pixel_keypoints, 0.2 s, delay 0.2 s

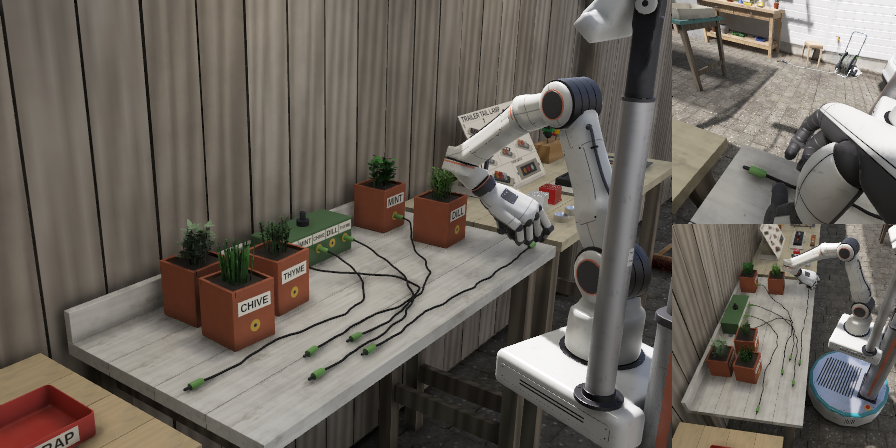R 508 41 1987, 27 73 63, 79 20 -58, 23, tips 23 35 154, 24 98 156, 9 62 105, -14 57 94, -30 56 84. Base. Camera 1573, 0 -95 -33

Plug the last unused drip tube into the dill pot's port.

R684477511684525509696529511t501506500i500495500m500500500r500500499l500500499 B500500500
